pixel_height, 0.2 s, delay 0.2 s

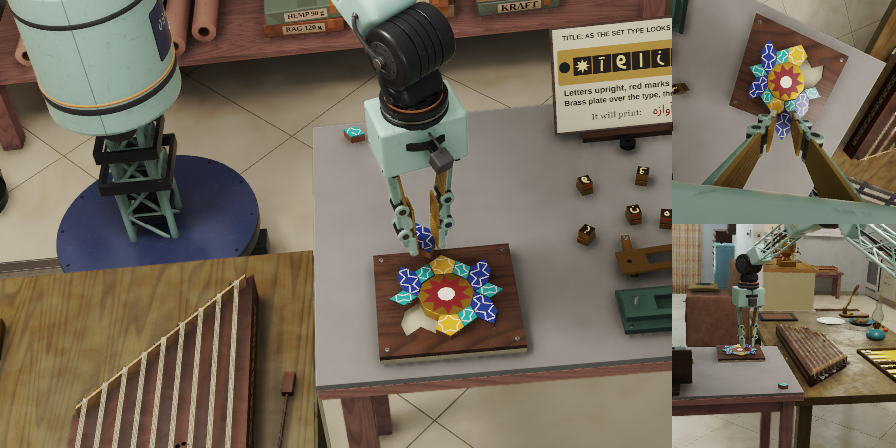R 0 1172 1141, 0 100 1, -96 0 -27, 28. Camera 1257, -8 70 71, 99 11 0

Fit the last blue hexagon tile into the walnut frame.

R414266082499533500494
